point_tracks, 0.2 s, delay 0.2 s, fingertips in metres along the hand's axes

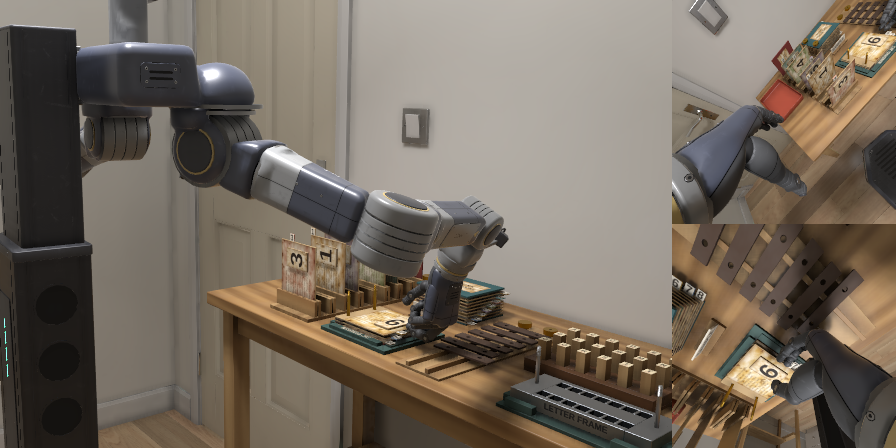R 138 160 1332, -61 27 75, 25 96 -14, 28, tips 15 25 124, 24 68 125, 7 69 125, -9 38 65, -21 39 57. L -269 -103 1592, -12 99 10, -92 -7 -39, 96, tips 15 12 123, 21 -106 124, 4 -106 125, -13 -107 122, -28 -104 102. Base. Camera 443, 2 -98 -18
0: (460.1, 299.1, 1.242)
1: (407.7, 298.7, 1.335)
2: (414.7, 324.9, 1.328)
3 thumb: (0.015, 0.025, 0.124)
4 index: (0.024, 0.068, 0.125)
5 middle: (0.007, 0.069, 0.125)
6 ring: (-0.009, 0.038, 0.065)
7 little: (-0.021, 0.039, 0.057)
10: (215.8, 119.7, 1.580)
11: (183.5, 172.8, 1.570)
12: (236.4, 177.8, 1.615)
13 thumb: (0.015, 0.012, 0.123)
14 index: (0.021, -0.106, 0.124)
15 middle: (0.004, -0.106, 0.125)
16 ring: (-0.013, -0.107, 0.122)
17 little: (-0.028, -0.104, 0.102)
base: (0.000, 0.000, 0.000)

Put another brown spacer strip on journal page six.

0: (481.7, 284.9, 1.242)
1: (416.7, 289.7, 1.308)
2: (428.0, 314.1, 1.312)
5 middle: (0.006, 0.069, 0.125)
6 ring: (-0.010, 0.040, 0.066)
7 little: (-0.021, 0.039, 0.059)
10: (215.8, 119.6, 1.580)
11: (183.4, 172.8, 1.570)
12: (236.4, 177.8, 1.614)
